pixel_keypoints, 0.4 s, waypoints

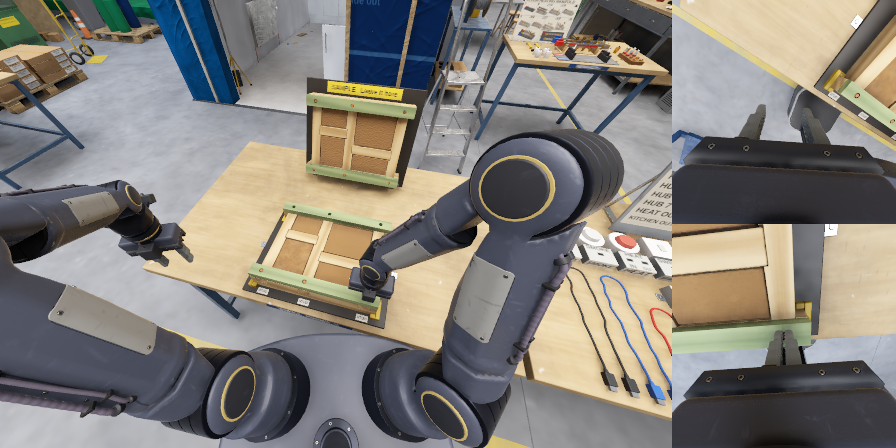R 91 210 673, -1 60 80, 97 21 -15, 3. L -421 94 609, 0 61 79, 98 -16 12, 51. Base. Head 0 53. Camera 773, 0 -61 -80

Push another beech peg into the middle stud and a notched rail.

R549550505535575510550581505 L312512500 B500500500
